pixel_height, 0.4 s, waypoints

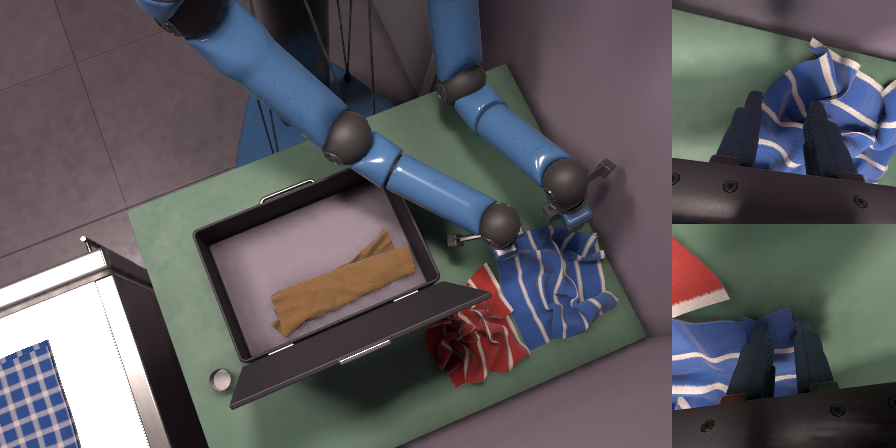R 354 1322 263, 26 97 4, -30 4 95, 21. L 479 1247 302, 36 93 -7, 37 -21 -90, 37. Base. Camera 1339, 0 97 22, 100 0 0

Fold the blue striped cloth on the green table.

R499244013501500501494 L568217092
